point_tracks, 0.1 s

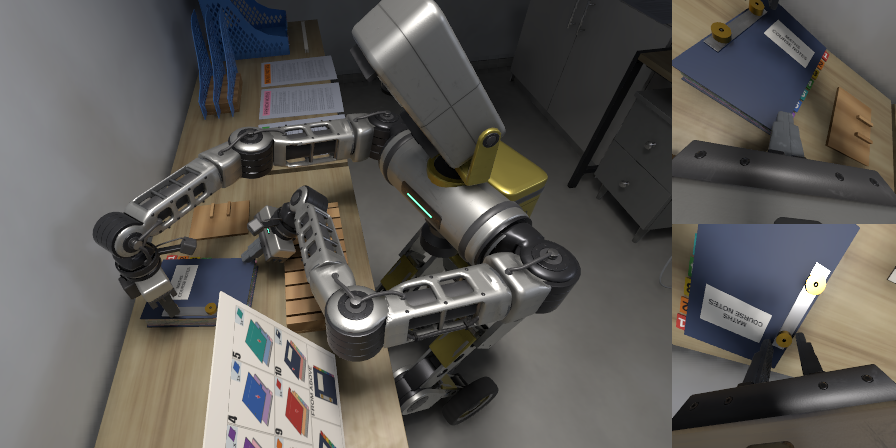R -335 158 771, 5 68 73, 64 55 -55, 33. L -197 73 865, -69 53 49, -32 -83 45, 0. Base. Camera 728, -5 -68 -74
0: (142.7, 266.5, 0.683)
1: (162.2, 293.7, 0.785)
2: (172.8, 311.2, 0.756)
10: (280.3, 227.2, 0.806)
11: (246.2, 251.5, 0.870)
12: (248.1, 259.3, 0.861)
base: (0.000, 0.000, 0.000)

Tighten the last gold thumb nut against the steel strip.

0: (144.9, 269.9, 0.690)
1: (164.1, 296.3, 0.793)
2: (174.6, 313.8, 0.764)
10: (280.2, 228.0, 0.808)
11: (246.6, 252.4, 0.872)
12: (248.5, 260.1, 0.863)
